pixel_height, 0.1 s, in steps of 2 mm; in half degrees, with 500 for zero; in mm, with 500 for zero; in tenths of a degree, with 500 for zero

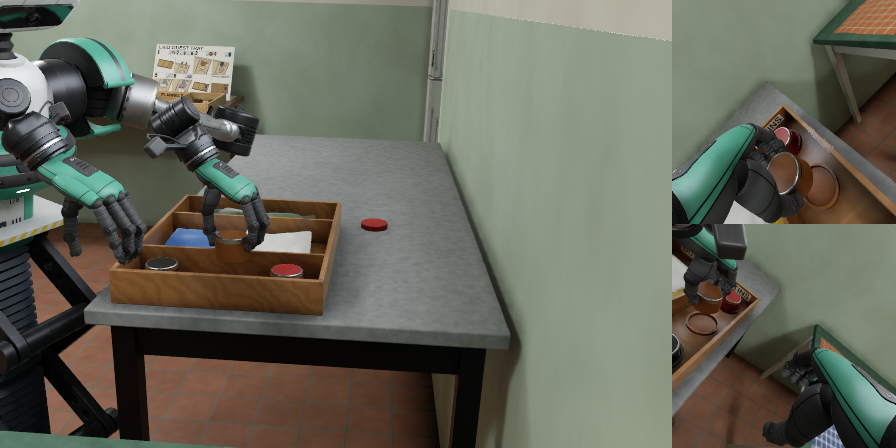R -310 336 874, 1 100 0, 100 -1 -10, 63, tips 15 8 125, 21 86 126, 3 86 125, -12 86 122, -27 88 109. L -163 392 1071, 0 100 0, -96 0 27, 50, tips 15 -13 124, 21 -78 125, 4 -78 126, -12 -71 121, -27 -74 110. Base. Camera 1325, 1 32 95, 100 -3 0

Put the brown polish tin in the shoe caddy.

R102247495500500500501t500499500i500500500m500501500r500500500l500500500 L226248461500500501485t501484498i499510499m500507499r500500500l500500500 B500500500
